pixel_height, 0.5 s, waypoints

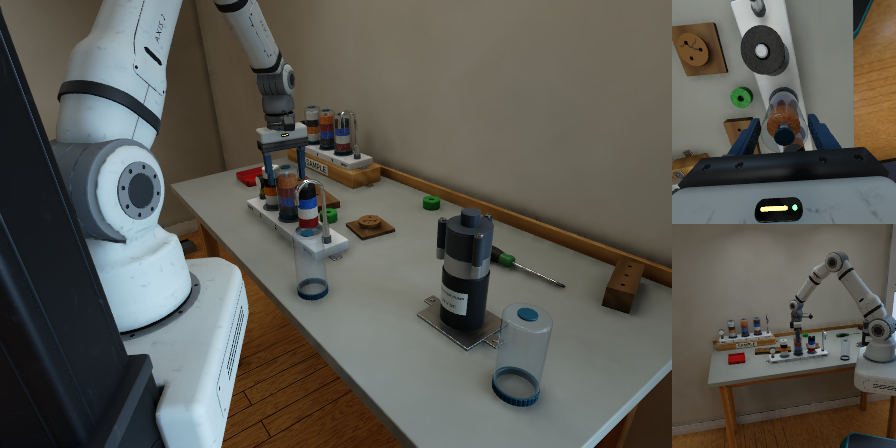R -140 331 957, -1 100 -1, -91 -1 -41, 68. Base. Camera 465, -3 44 90, 100 6 0

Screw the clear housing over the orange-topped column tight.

R285176134501375501500 B500500500
